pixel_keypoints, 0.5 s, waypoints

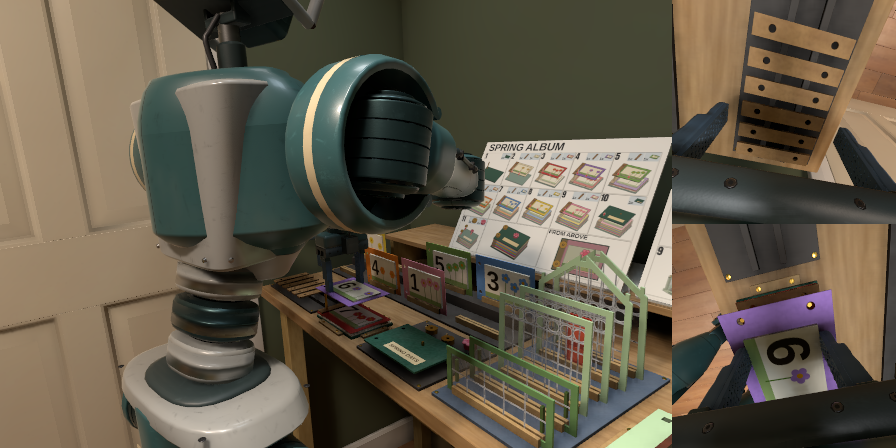R 20 133 986, 7 98 20, 86 -17 48, 71. L -95 116 1191, 7 98 21, -86 17 -49, 110. Base. Camera 409, -7 -98 -20

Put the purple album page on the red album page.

R504515502493597504522585499 B500500500
